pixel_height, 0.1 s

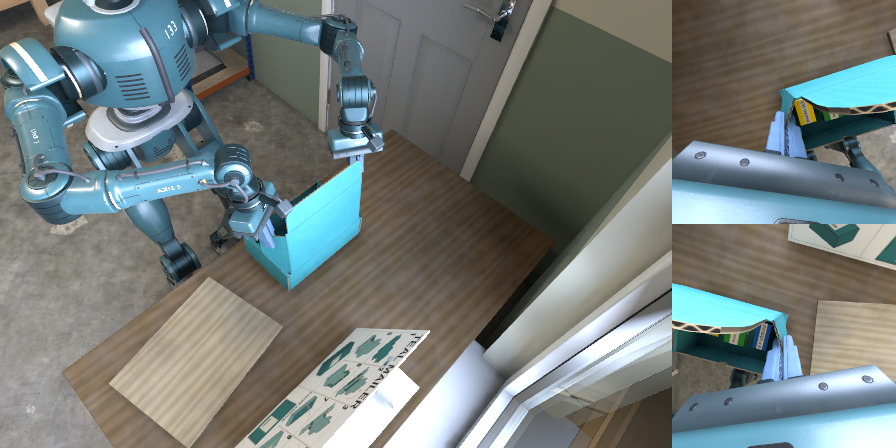R -94 802 505, 25 96 -10, -29 -3 -96, 2. L 88 804 684, 9 97 -24, -97 3 -26, 2. Base. Camera 986, 4 82 57, 100 -5 0

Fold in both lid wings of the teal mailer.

R269237183500517498498 L352177181497483500498 B500500500
